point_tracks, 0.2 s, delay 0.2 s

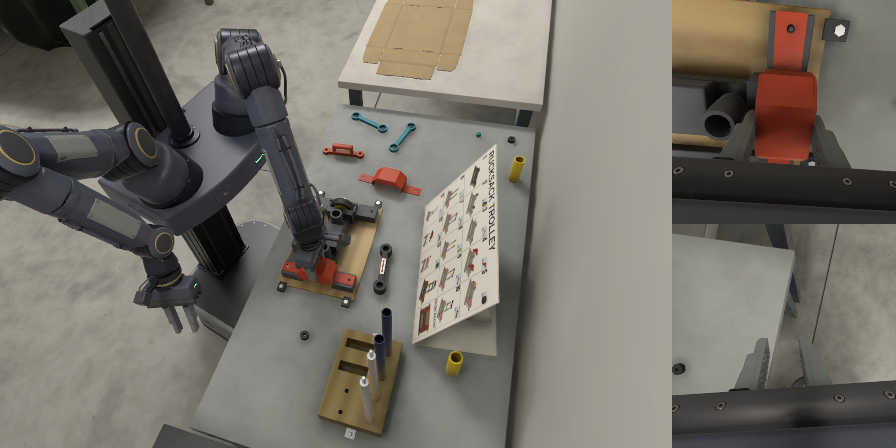R -336 229 1046, 17 87 45, -98 11 17, 30. L -50 111 1203, 10 59 80, -30 79 -54, 50. Base. Camera 1095, -10 -59 -80
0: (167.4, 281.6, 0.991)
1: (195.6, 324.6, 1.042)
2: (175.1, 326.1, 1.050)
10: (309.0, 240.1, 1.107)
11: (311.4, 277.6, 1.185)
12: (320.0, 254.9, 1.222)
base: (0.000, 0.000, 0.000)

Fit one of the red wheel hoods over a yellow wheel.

10: (308.8, 240.2, 1.108)
11: (310.5, 279.4, 1.182)
12: (320.5, 253.2, 1.226)
